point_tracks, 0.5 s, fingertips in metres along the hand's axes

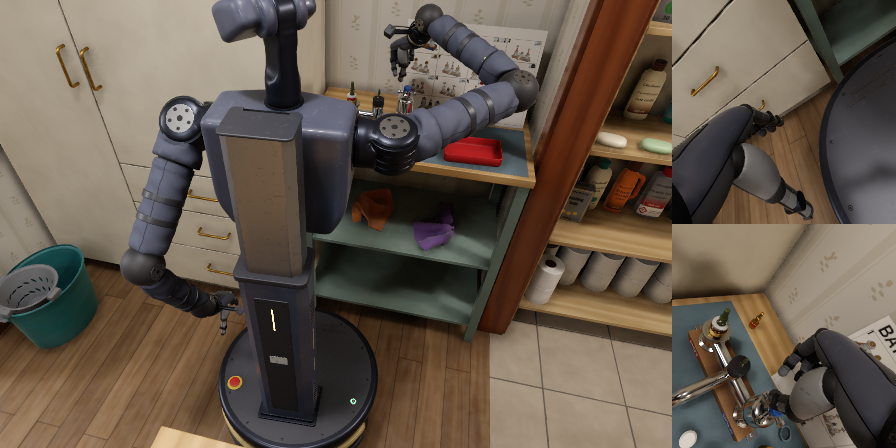R 186 -448 1386, -1 73 69, -35 -65 68, 10, tips 16 28 123, 16 63 124, 6 43 73, -10 40 65, -22 39 59. L -351 304 1519, -1 73 68, -16 67 -72, 96, tips 15 12 123, 21 -106 124, 4 -106 125, -13 -107 122, -28 -104 102. Base. Camera 1673, 1 -73 -68
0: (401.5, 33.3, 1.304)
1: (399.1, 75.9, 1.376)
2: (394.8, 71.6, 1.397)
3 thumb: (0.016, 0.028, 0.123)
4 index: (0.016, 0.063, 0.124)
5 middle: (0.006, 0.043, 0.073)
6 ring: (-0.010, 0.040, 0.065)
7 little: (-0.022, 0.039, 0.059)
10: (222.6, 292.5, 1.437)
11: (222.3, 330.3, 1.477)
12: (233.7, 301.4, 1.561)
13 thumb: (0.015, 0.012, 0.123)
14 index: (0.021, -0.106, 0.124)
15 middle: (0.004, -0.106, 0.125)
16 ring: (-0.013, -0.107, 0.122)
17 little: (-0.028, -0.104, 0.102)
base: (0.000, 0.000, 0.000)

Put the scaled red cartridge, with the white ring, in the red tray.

0: (360.7, 29.2, 1.323)
1: (361.7, 71.5, 1.395)
2: (355.7, 67.0, 1.417)
3 thumb: (0.015, 0.026, 0.124)
4 index: (0.015, 0.068, 0.125)
6 ring: (-0.010, 0.040, 0.066)
7 little: (-0.021, 0.039, 0.059)
10: (222.5, 292.5, 1.437)
11: (222.2, 330.3, 1.477)
12: (233.6, 301.4, 1.561)
